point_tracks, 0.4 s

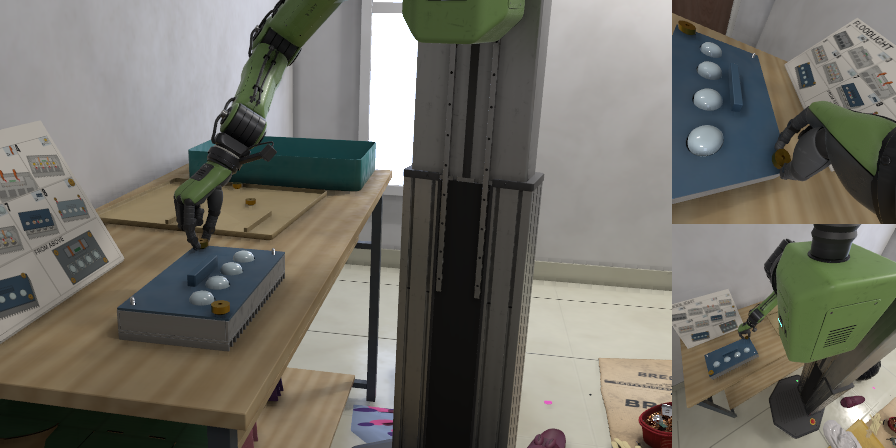R -244 28 1276, -2 96 28, -75 17 -64, 6, tips 3 33 125, 24 63 126, 7 45 69, -10 42 62. Base. Camera 461, 2 -96 -28
0: (198.8, 173.7, 1.242)
1: (207.0, 237.2, 1.284)
2: (194.6, 239.8, 1.268)
3: (0.003, 0.033, 0.125)
4: (0.024, 0.063, 0.126)
5: (0.007, 0.045, 0.069)
6: (-0.010, 0.042, 0.062)
base: (0.000, 0.000, 0.000)

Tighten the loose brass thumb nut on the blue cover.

0: (198.7, 173.7, 1.243)
1: (205.6, 237.4, 1.283)
2: (196.0, 239.5, 1.270)
3: (0.017, 0.041, 0.122)
4: (0.017, 0.056, 0.124)
6: (-0.010, 0.042, 0.061)
